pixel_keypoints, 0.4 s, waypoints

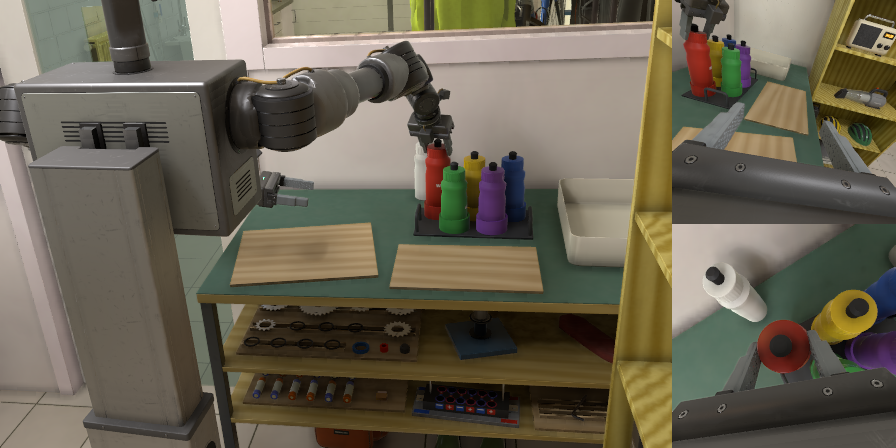R 279 -205 1916, 30 56 77, 88 15 -45, 57. L -73 -74 1697, 99 13 -5, -10 42 -90, 95. Base. Camera 830, -7 -91 -41

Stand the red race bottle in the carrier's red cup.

R592345503590388501613391503 L422444501466467501473441501 B500500500
